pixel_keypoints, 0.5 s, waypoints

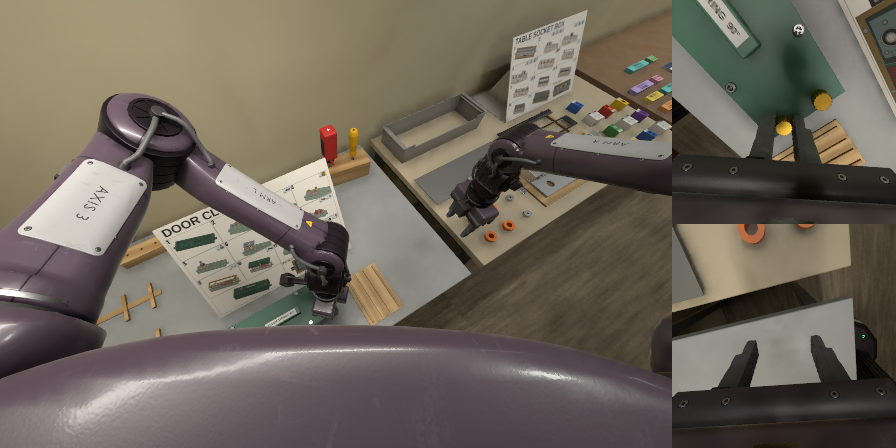R 340 -2 746, 0 50 87, 37 81 -46, 58. L -18 198 686, 0 49 87, 21 -85 48, 18. Base. Head 0 60. Camera 769, 0 -49 -87

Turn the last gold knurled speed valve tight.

R640460500612481500628514500 L492594499496611490489619507 B500500500 E500500
